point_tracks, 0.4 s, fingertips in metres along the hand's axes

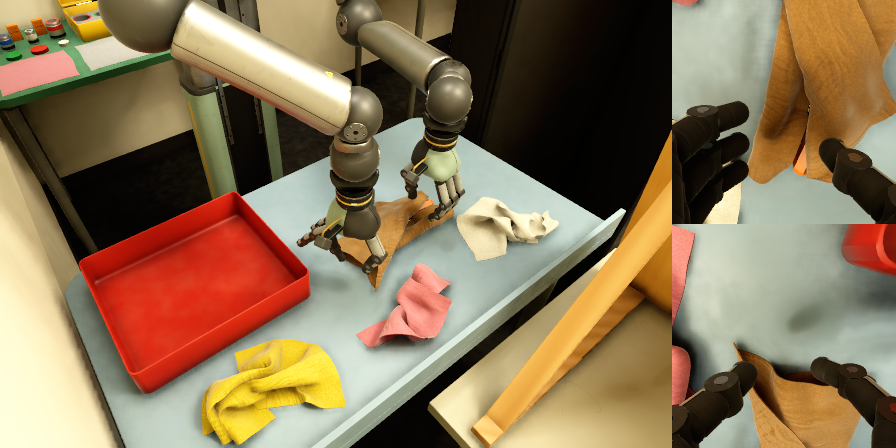R 33 66 849, 2 72 69, -84 -37 41, 36, tips 0 -28 145, 23 102 129, 0 26 147, -23 103 129. L 184 -48 941, -2 68 73, -72 -51 46, 48, tips 0 34 145, 23 -32 146, 0 -32 147, -23 -32 147. Base. Camera 714, -2 -71 -70
0: (353.1, 210.9, 0.766)
1: (365.9, 265.3, 0.838)
2: (340.0, 253.1, 0.861)
3 thumb: (0.000, -0.028, 0.145)
4 index: (0.023, 0.102, 0.129)
5 middle: (0.000, 0.026, 0.147)
6 ring: (-0.023, 0.103, 0.129)
10: (435.7, 152.8, 0.854)
11: (412.0, 191.6, 0.957)
12: (438.9, 207.9, 0.925)
13 thumb: (0.000, 0.034, 0.145)
14 index: (0.023, -0.032, 0.146)
15 middle: (0.000, -0.032, 0.147)
16 ring: (-0.023, -0.032, 0.147)
base: (0.000, 0.000, 0.000)

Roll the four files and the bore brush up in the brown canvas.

0: (354.7, 210.5, 0.766)
1: (368.4, 264.6, 0.838)
2: (341.6, 253.8, 0.859)
3 thumb: (0.000, -0.028, 0.146)
4 index: (0.023, 0.103, 0.129)
10: (434.1, 146.9, 0.858)
11: (411.2, 185.9, 0.962)
12: (438.8, 202.9, 0.928)
14 index: (0.023, -0.034, 0.146)
15 middle: (0.000, -0.033, 0.147)
16 ring: (-0.023, -0.033, 0.147)
